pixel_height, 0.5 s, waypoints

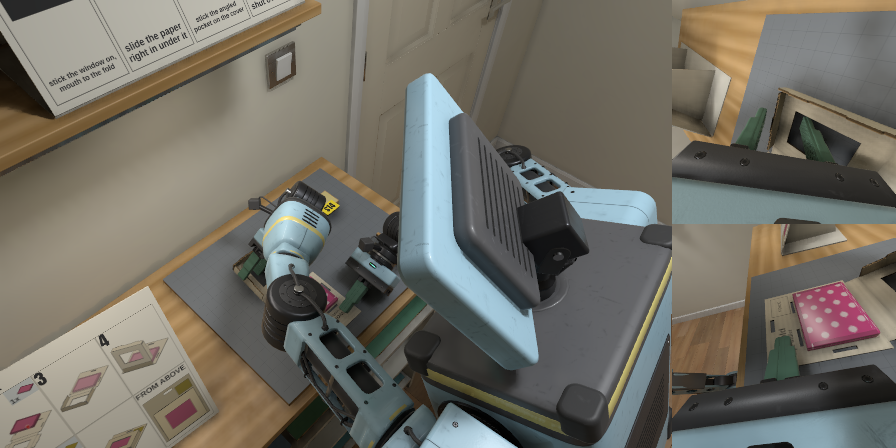R 48 960 581, -59 51 -62, -72 0 69, 0. L -164 937 655, -57 76 -32, 44 61 66, 48. Base. Camera 990, 2 76 65, 100 -3 0

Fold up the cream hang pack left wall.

R345308017502500497500 L275247074529509465508
